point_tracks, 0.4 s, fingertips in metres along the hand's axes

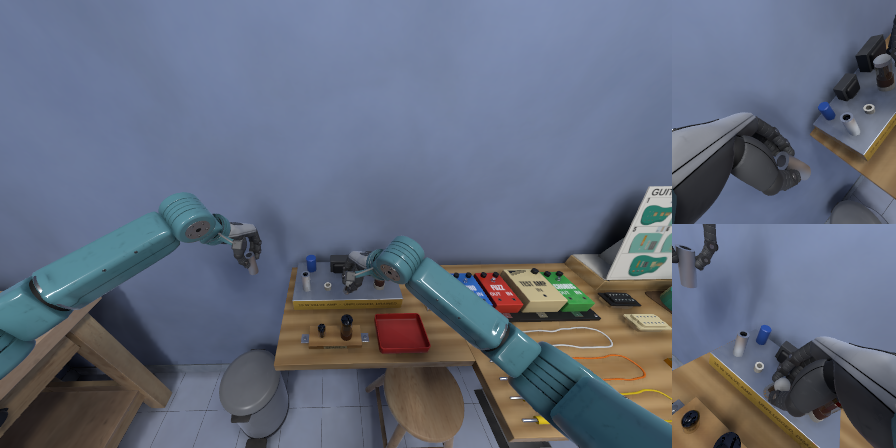R 36 161 598, -26 81 53, -17 -58 80, 11, tips 15 33 124, 24 60 125, 5 59 125. L -224 91 586, 0 82 57, -18 56 -81, 19, tips 15 -29 124, 24 -63 125, 7 -63 125. Base. Camera 608, 0 -82 -57
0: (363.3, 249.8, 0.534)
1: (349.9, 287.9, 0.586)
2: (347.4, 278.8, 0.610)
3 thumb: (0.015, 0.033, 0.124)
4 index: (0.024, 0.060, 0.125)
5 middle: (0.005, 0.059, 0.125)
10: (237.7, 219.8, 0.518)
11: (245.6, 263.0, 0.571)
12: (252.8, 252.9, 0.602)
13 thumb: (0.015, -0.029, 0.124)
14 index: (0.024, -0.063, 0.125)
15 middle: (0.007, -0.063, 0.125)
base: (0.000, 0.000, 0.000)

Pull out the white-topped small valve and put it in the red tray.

0: (405.2, 275.8, 0.520)
1: (375.3, 308.2, 0.566)
2: (373.3, 301.4, 0.583)
3 thumb: (0.018, 0.057, 0.115)
4 index: (0.021, 0.047, 0.121)
5 middle: (0.005, 0.048, 0.120)
10: (237.7, 219.9, 0.518)
11: (247.0, 261.0, 0.577)
12: (251.4, 254.9, 0.596)
13 thumb: (0.015, -0.039, 0.121)
14 index: (0.023, -0.058, 0.124)
15 middle: (0.007, -0.058, 0.123)
